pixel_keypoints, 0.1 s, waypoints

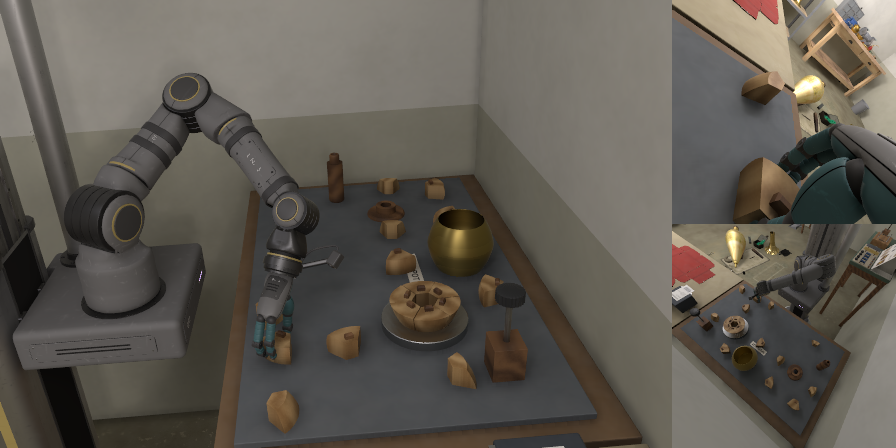R -96 197 1057, 4 90 43, -45 40 -80, 38, tips 13 12 105, 18 63 105, 4 63 105. Base. Camera 694, -5 -89 -46

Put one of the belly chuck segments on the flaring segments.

R437549482449635478435656489t501512499i500493499m500496499 B500500500
